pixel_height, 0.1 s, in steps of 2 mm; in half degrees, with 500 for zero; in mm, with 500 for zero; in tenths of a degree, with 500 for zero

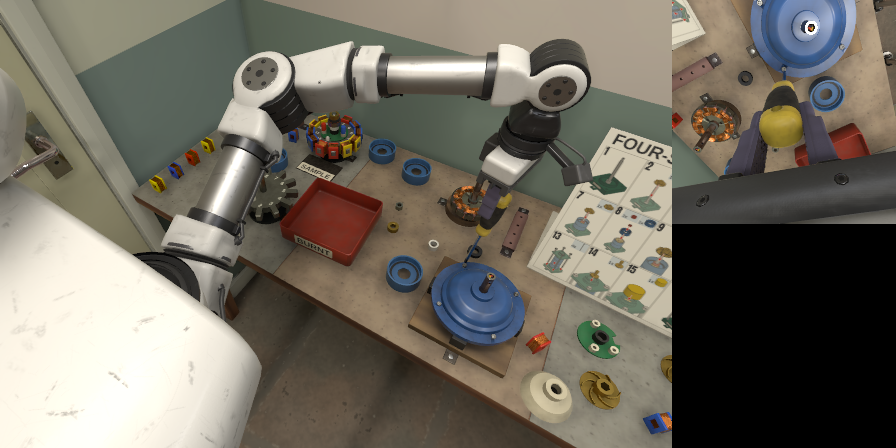R 254 461 418, -1 100 0, -71 -1 -71, 30. Base. Camera 1499, 0 77 63, 100 1 0

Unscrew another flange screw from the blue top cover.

R492203519499553500490 B500500500
